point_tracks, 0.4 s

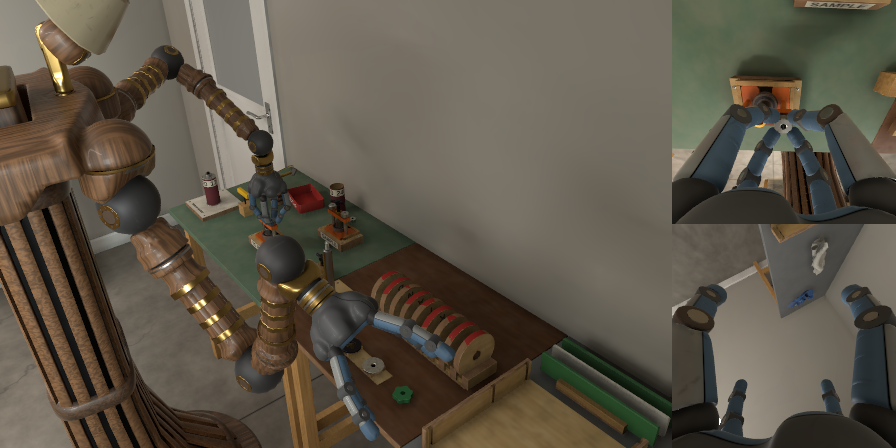R 105 256 930, 70 70 -15, 49 -62 -61, 195, tips 0 -110 179, 109 0 179, 0 109 179, -109 0 179. L -221 -19 2026, 7 86 51, 99 2 -17, 22, tips 0 21 179, 22 1 178, 0 -21 178, -20 0 178. Base. Camera 1131, -7 -86 -51
0: (348.2, 329.4, 0.949)
1: (366.2, 413.1, 0.997)
2: (442.2, 351.1, 0.864)
3: (0.000, -0.110, 0.179)
4: (0.109, 0.000, 0.179)
5: (0.000, 0.109, 0.179)
6: (-0.109, 0.000, 0.179)
10: (266.3, 186.7, 1.964)
11: (276.9, 217.6, 2.022)
12: (265.0, 217.5, 2.029)
13: (0.000, 0.021, 0.179)
14: (0.022, 0.001, 0.178)
15: (0.000, -0.021, 0.178)
16: (-0.020, 0.000, 0.178)
base: (0.000, 0.000, 0.000)

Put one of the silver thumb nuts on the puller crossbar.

0: (348.2, 329.4, 0.949)
1: (366.2, 413.1, 0.997)
2: (442.2, 351.1, 0.865)
10: (266.4, 186.2, 1.964)
11: (277.3, 216.8, 2.024)
12: (264.6, 217.5, 2.026)
13: (0.000, 0.022, 0.178)
14: (0.023, 0.001, 0.178)
15: (0.001, -0.023, 0.178)
16: (-0.021, 0.000, 0.178)
